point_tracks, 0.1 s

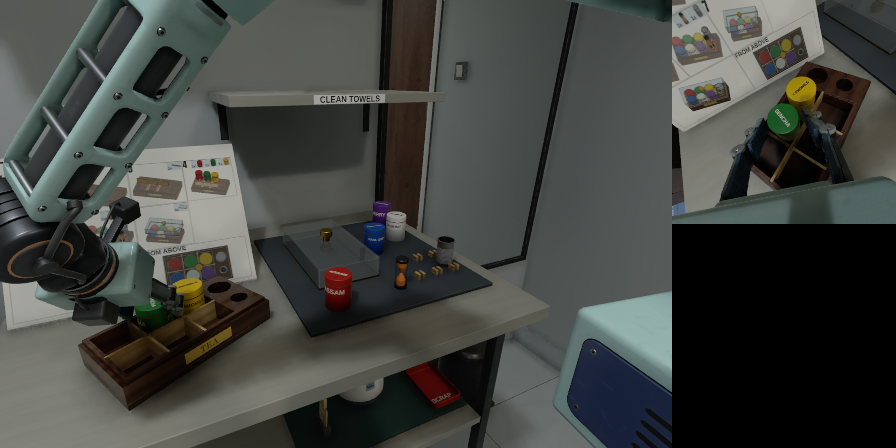R -281 126 555, -8 43 90, 99 -5 11, 62. Camera 393, 0 -93 -36
0: (112.7, 283.5, 0.448)
1: (120.5, 307.9, 0.551)
2: (177.5, 304.0, 0.560)

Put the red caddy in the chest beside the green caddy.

0: (109.0, 277.7, 0.440)
1: (117.6, 303.5, 0.543)
2: (175.5, 299.6, 0.553)
